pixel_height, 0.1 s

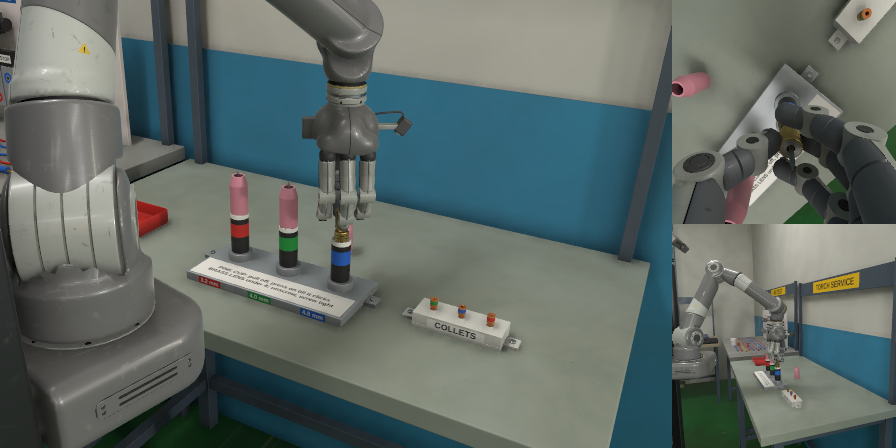R 23 420 980, 0 100 -1, 12 -1 -99, 15, tips 0 -14 174, 30 1 172, 0 24 179, -30 1 173. Camera 570, 1 41 91, 100 -3 0

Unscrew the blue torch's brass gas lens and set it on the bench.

R340210150501443501485t500517492i500502500m500475491r500502500
